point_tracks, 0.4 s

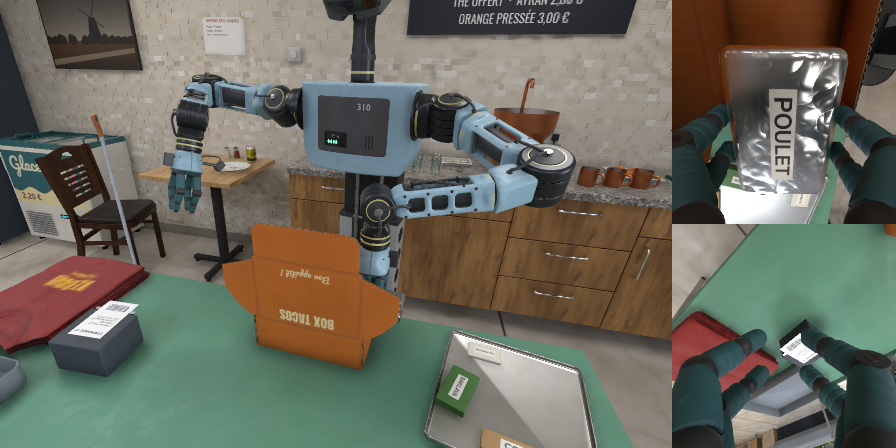R -384 -47 858, -16 98 10, 59 18 -79, 28, tips 18 -22 131, 19 22 131, -19 22 131, -19 -22 131. L 76 163 745, -1 91 42, 28 -40 87, 82, tips 19 48 131, 19 -50 132, -19 -50 131, -19 48 132. Base. Camera 1364, 2 -91 -41
0: (187.1, 156.3, 0.846)
1: (179.2, 203.1, 0.877)
2: (183.7, 205.7, 0.839)
3: (0.018, -0.022, 0.131)
4: (0.019, 0.022, 0.131)
5: (-0.019, 0.022, 0.131)
6: (-0.019, -0.022, 0.131)
10: (373.4, 249.6, 0.695)
11: (374.4, 285.1, 0.789)
12: (365.4, 312.8, 0.700)
13: (0.019, 0.048, 0.131)
14: (0.019, -0.050, 0.132)
15: (-0.019, -0.050, 0.131)
16: (-0.019, 0.048, 0.132)
base: (0.000, 0.000, 0.000)

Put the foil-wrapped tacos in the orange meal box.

0: (187.0, 156.4, 0.847)
1: (179.0, 203.2, 0.877)
2: (183.5, 205.7, 0.840)
3: (0.018, -0.023, 0.131)
6: (-0.019, -0.022, 0.132)
10: (317.2, 246.1, 0.726)
11: (323.4, 282.6, 0.813)
12: (310.6, 304.5, 0.737)
13: (0.019, 0.040, 0.131)
14: (0.019, -0.037, 0.132)
15: (-0.019, -0.036, 0.132)
16: (-0.019, 0.036, 0.132)
